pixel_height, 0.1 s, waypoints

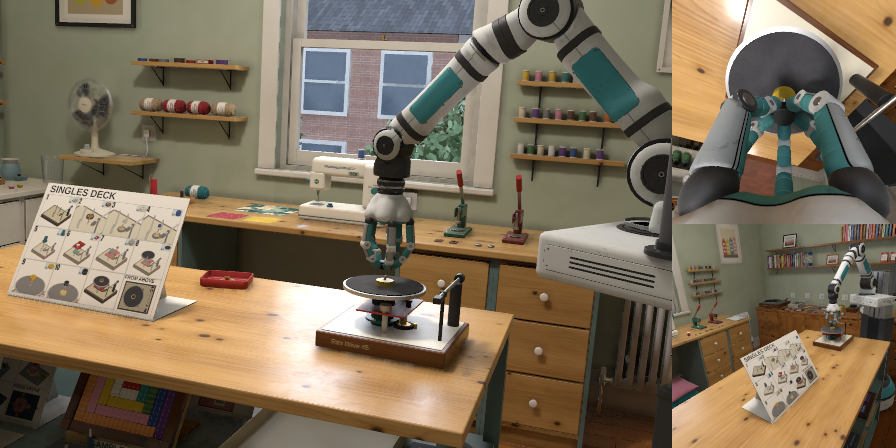R 127 358 1593, 0 100 0, 66 0 -75, 23, tips 0 -19 146, 18 -6 146, 12 15 146, -11 16 146, -19 -6 146. Base. Camera 538, 1 17 98, 100 -5 0

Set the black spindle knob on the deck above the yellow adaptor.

R385264172501500500486t500510494i485503492m490488492r511487491l514505492 B500500500
